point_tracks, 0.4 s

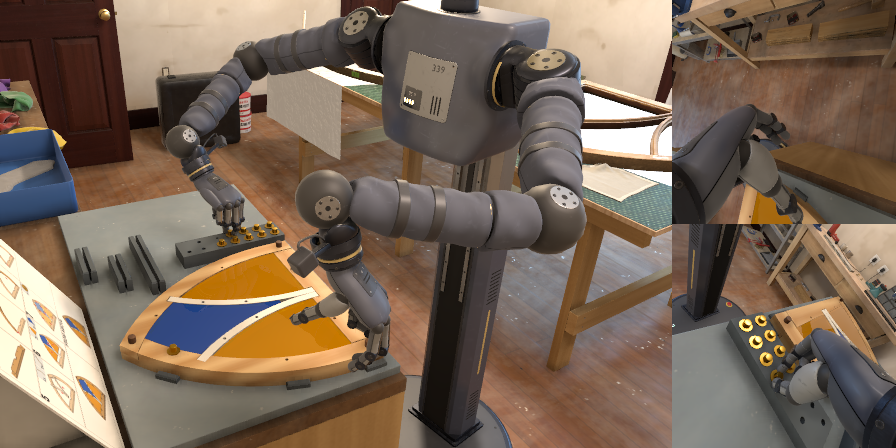R -241 13 1432, -1 89 46, 85 24 -46, 1, tips 15 35 124, 16 57 125, 6 44 68, -10 40 60, -21 40 54. L 4 174 860, -36 77 53, -88 -46 8, 84, tips 3 25 116, 21 -73 126, 2 -74 126, -10 -40 67, -22 -39 60. Base. Camera 761, 3 -88 -47
0: (225.4, 180.2, 1.377)
1: (225.8, 227.4, 1.437)
2: (232.8, 229.7, 1.428)
3: (0.015, 0.035, 0.124)
4: (0.016, 0.057, 0.125)
5: (0.006, 0.044, 0.068)
6: (-0.010, 0.040, 0.060)
7: (-0.021, 0.040, 0.054)
10: (372.1, 287.6, 0.796)
11: (304.8, 332.2, 0.864)
12: (371.8, 368.5, 0.856)
13: (0.003, 0.025, 0.116)
14: (0.021, -0.073, 0.126)
15: (0.002, -0.074, 0.126)
16: (-0.010, -0.040, 0.067)
17: (-0.022, -0.039, 0.060)
base: (0.000, 0.000, 0.000)

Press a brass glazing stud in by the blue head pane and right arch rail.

0: (225.2, 176.4, 1.373)
1: (225.7, 224.1, 1.433)
2: (232.5, 226.2, 1.424)
3: (0.016, 0.046, 0.120)
4: (0.018, 0.047, 0.121)
5: (0.006, 0.044, 0.064)
6: (-0.010, 0.041, 0.057)
7: (-0.021, 0.041, 0.051)
10: (372.0, 287.7, 0.796)
11: (304.8, 332.4, 0.864)
12: (371.6, 368.6, 0.856)
13: (0.003, 0.025, 0.115)
16: (-0.010, -0.041, 0.066)
17: (-0.021, -0.039, 0.059)
